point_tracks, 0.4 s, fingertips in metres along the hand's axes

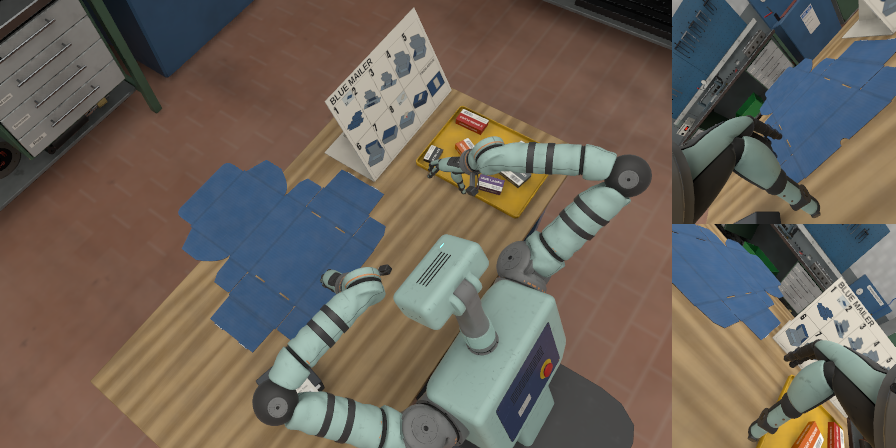R 293 -110 1501, 10 48 87, -80 -48 36, 81, tips 13 -10 103, 18 89 104, 3 90 105. L 6 160 1364, 10 48 87, 80 48 -36, 61, tips 13 11 103, 13 -89 104, 5 -37 64. Base. Camera 1423, -10 -48 -87
0: (449.3, 154.8, 1.397)
1: (462.7, 190.2, 1.483)
2: (429.5, 173.0, 1.520)
3 thumb: (0.013, -0.010, 0.103)
4 index: (0.018, 0.089, 0.104)
5 middle: (0.003, 0.090, 0.105)
10: (332.2, 269.2, 1.260)
11: (351.1, 298.6, 1.350)
12: (324.1, 281.2, 1.379)
13 thumb: (0.013, 0.011, 0.103)
14 index: (0.013, -0.089, 0.104)
15 middle: (0.005, -0.037, 0.064)
base: (0.000, 0.000, 0.000)

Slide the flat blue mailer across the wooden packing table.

0: (449.3, 154.8, 1.397)
1: (461.0, 189.4, 1.485)
2: (431.1, 173.8, 1.518)
4 index: (0.014, 0.089, 0.104)
5 middle: (0.003, 0.049, 0.091)
10: (332.2, 269.3, 1.260)
11: (351.1, 298.7, 1.350)
12: (324.1, 281.2, 1.379)
13 thumb: (0.013, 0.010, 0.103)
14 index: (0.014, -0.089, 0.104)
15 middle: (0.005, -0.037, 0.063)
